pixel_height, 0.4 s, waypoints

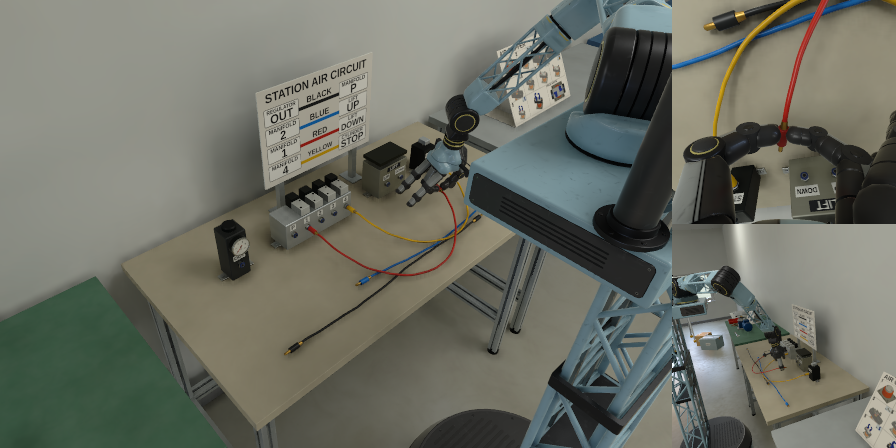R 320 939 1328, -9 99 12, -88 -2 -47, 5, tips 0 -16 157, 30 127 155, 0 12 159, -30 126 155. Base. Camera 1008, 0 63 78, 100 0 0

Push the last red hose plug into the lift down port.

R417186047500464500495t500518489i500500500m500472481r500500500 B500500500
